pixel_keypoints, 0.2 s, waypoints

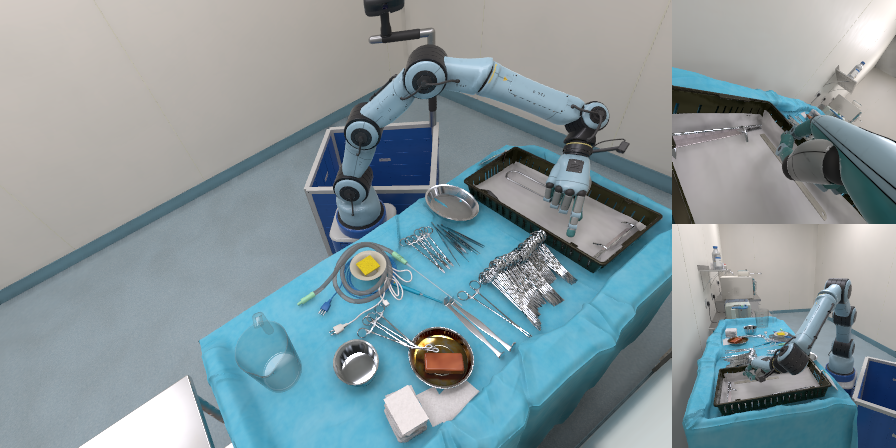R 615 -16 977, 4 85 52, -52 47 -72, 0, tips 39 93 113, 34 126 148, 6 48 76, -12 45 70, -26 44 65. Camera 848, -21 -67 -71

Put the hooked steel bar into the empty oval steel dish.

R740443517726500515726505515t500500500i500504497m500499501r500500501l500500500
